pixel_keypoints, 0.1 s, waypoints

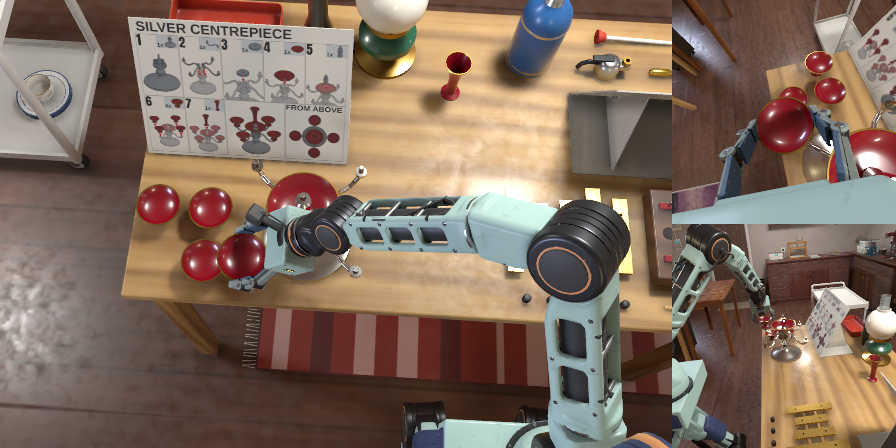R -163 58 1254, -61 20 77, 6 -95 30, 83. Base. Camera 1381, 1 -35 -94

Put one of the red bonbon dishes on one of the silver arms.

R444530503404588504409511502 B500500500
